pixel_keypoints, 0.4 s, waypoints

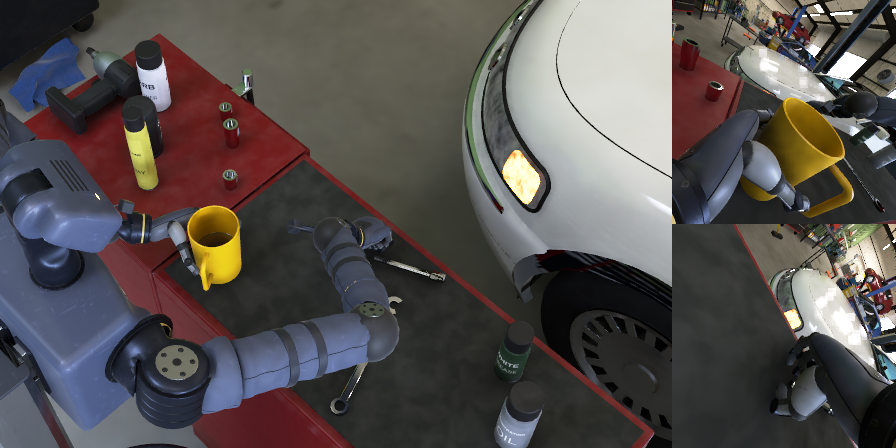R 70 65 2128, 23 63 74, 44 -75 50, 19, tips 16 23 106, 17 69 106, 6 44 74, -10 40 66, -22 39 60. L -236 45 2047, 79 61 -4, -55 69 -47, 96, tips 15 20 119, 21 -114 120, 4 -114 121, -13 -114 117, -28 -112 97. Camera 1791, 1 -56 -83

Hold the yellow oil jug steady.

R520498506527565505536541507t500500501i499502502m500500500r500500499l500500500 L334477500363563500398502500t500500500m500500500r500499500l500499500
